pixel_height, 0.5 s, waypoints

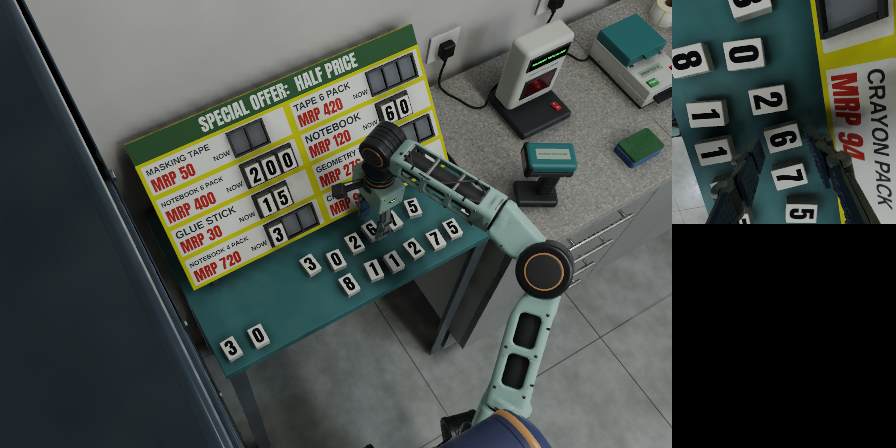R 99 1282 718, 0 100 0, -57 0 82, 50. Base. Camera 1334, 1 87 48, 100 -2 0

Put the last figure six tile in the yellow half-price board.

R371225032 B500500500
